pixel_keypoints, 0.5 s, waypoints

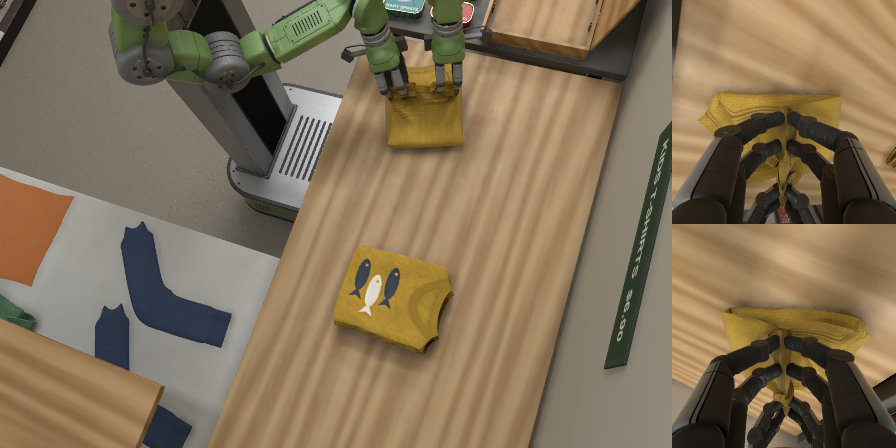R 142 -312 1324, 36 53 77, 7 -84 54, 1, tips 19 -10 144, 18 7 143, -18 9 144, -18 -9 144. L 254 -319 1305, 16 55 82, -4 83 -55, 0, tips 18 10 144, 18 -6 143, -18 -8 144, -18 10 145. Base. Camera 2052, -17 -29 -94

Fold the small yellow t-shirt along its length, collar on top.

R546234522561296521561291518t500525485i500466477m500465476r500536476 L610222524610290522610283519t500476485i500533477m500535476r500463475 B500500500
